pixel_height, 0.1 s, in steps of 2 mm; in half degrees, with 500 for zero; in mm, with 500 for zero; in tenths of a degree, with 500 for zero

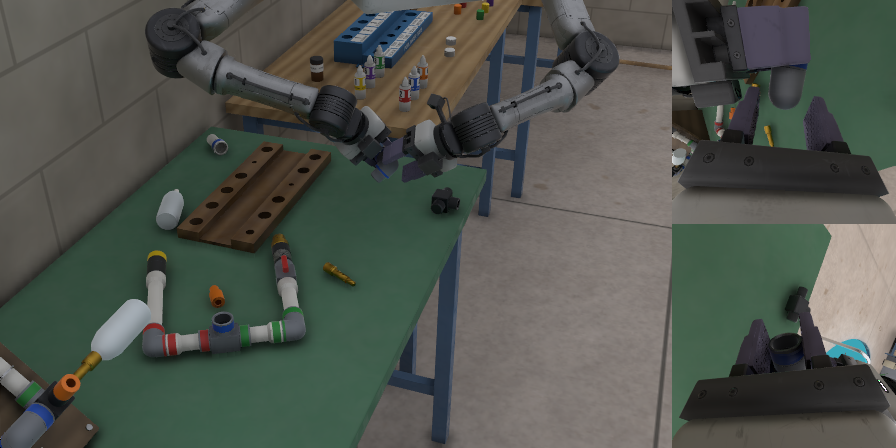R 69 770 1475, 53 73 43, 74 -65 20, 34. L 101 763 1416, -77 56 30, 62 76 19, 50. Base. Camera 1730, -1 53 84, 100 3 0

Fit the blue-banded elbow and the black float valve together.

R380152480500500500467 L390166478 B500500500
